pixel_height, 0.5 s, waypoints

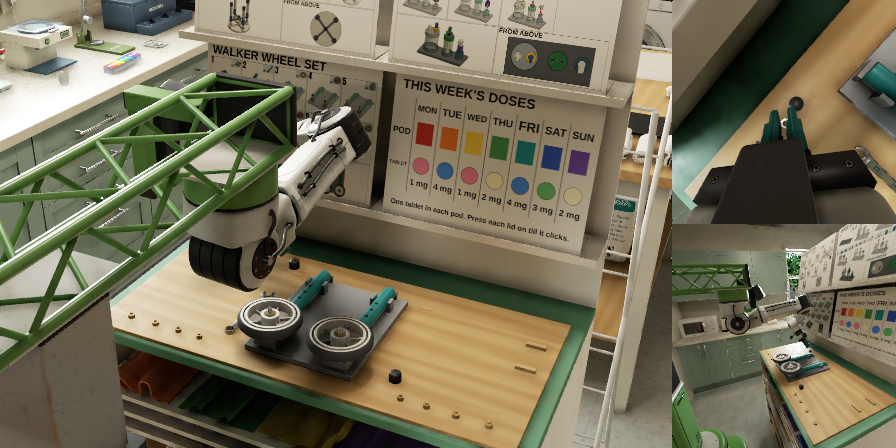R -115 1002 1761, 47 85 23, 43 1 -90, 12. Base. Camera 1059, 0 47 88, 100 -1 0

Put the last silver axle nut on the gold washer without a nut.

R274273104498547502488 B500500500
